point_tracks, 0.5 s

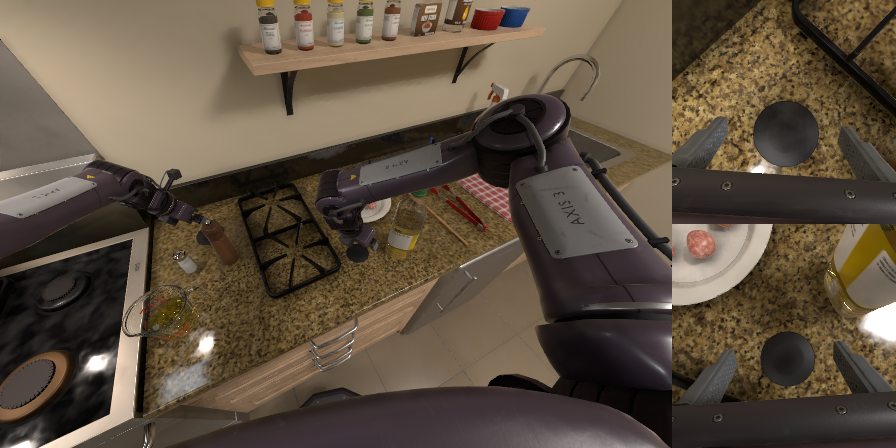R 71 46 705, 26 32 91, 81 45 -39, 96. L -443 -16 748, 18 29 94, 91 31 -27, 110. Base. Head -10 49. Camera 1544, 0 -66 -76
0: (350.3, 225.9, 0.596)
1: (342.6, 229.5, 0.727)
2: (374.7, 247.3, 0.682)
10: (166.5, 204.6, 0.636)
11: (213.9, 224.3, 0.731)
12: (184.0, 212.1, 0.766)
base: (0.000, 0.000, 0.000)
head: (-0.175, 0.851)

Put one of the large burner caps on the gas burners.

0: (350.2, 226.8, 0.599)
1: (342.8, 230.1, 0.731)
2: (374.4, 248.5, 0.685)
10: (169.0, 207.8, 0.646)
11: (215.5, 226.7, 0.741)
12: (185.7, 214.5, 0.776)
head: (-0.178, 0.850)
